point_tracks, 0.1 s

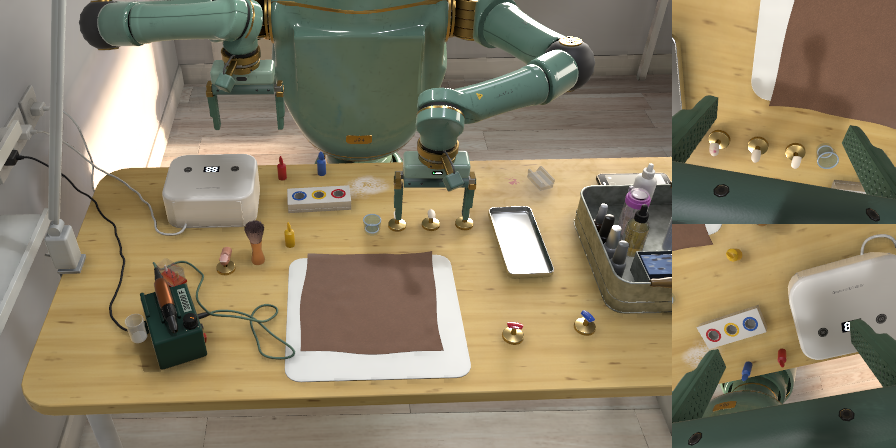R -166 -194 1388, 2 75 66, -100 0 3, 110. L 174 -22 1325, 2 75 66, -100 0 3, 110. Base. Camera 1753, -2 -76 -66
0: (241.3, 64.5, 1.309)
1: (281.9, 120.9, 1.386)
2: (213.8, 121.2, 1.389)
10: (435.8, 157.1, 1.246)
11: (395.2, 211.0, 1.327)
12: (467.0, 210.8, 1.323)
base: (0.000, 0.000, 0.000)

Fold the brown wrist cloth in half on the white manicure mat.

0: (245.3, 69.1, 1.309)
1: (275.1, 125.7, 1.385)
2: (228.2, 125.1, 1.390)
10: (435.5, 160.0, 1.246)
11: (405.9, 212.8, 1.328)
12: (455.8, 214.4, 1.322)
